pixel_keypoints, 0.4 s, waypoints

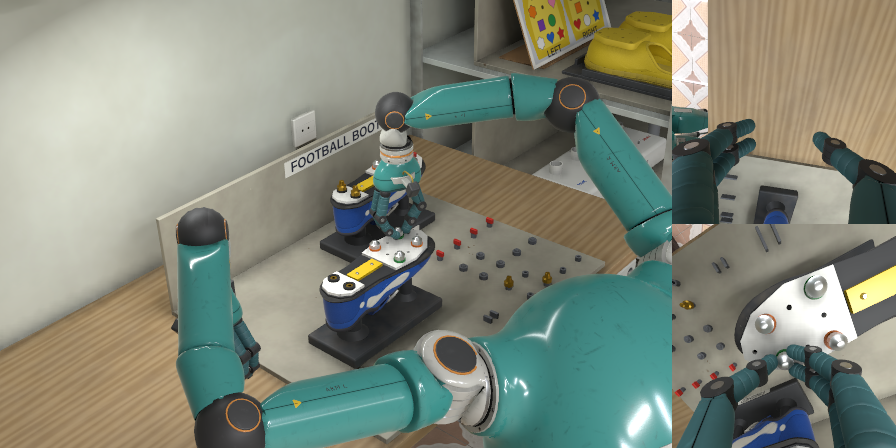R 117 7 1777, 6 86 50, -92 24 -31, 9, tips 0 -15 146, 12 11 146, -12 12 147. L -172 213 1441, 6 86 51, -81 -25 52, 62, tips 0 40 145, 12 -39 146, -12 -39 147. Base. Camera 1076, -5 -86 -50

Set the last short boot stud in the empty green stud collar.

R559419500566498505555511495t500496500i500506500m500506500 L377612500366693501408722499t500500500i500500500m500500500 B500500500
